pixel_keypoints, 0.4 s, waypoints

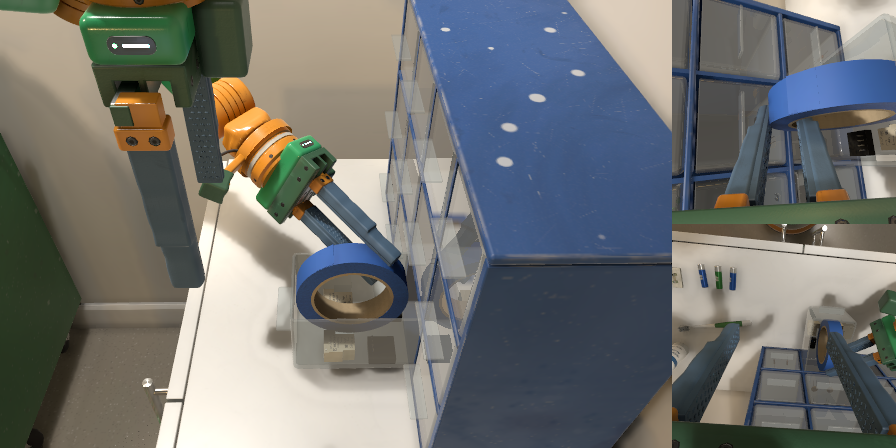R -84 -8 338, -2 72 70, -2 -70 72, 80. L 41 37 539, 70 69 -17, -48 64 60, 21. Camera 526, 2 -72 -70

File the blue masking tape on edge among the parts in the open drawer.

R323196498349574499375405499 L472434503539579509552563535
